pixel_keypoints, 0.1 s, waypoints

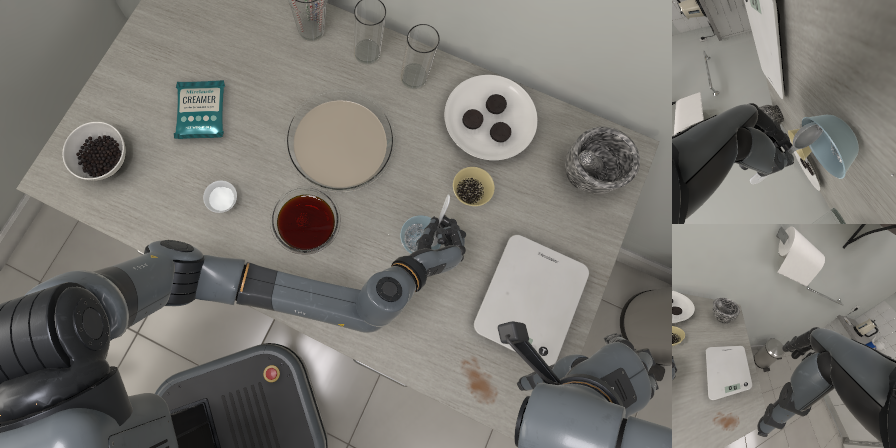R 284 171 620, 1 24 97, 95 -32 6, 96, tips 17 -13 122, 29 106 123, 6 107 125, -18 107 121. L 197 2 994, 11 -78 61, -98 -20 -8, 0, tips 17 -40 123, 24 -56 124, 6 -54 123, -14 -43 57. Camera 1053, -1 -24 -97

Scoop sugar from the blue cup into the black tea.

R788715501 L606581499600500499610503499t501488496i500505498m500506497r500500500
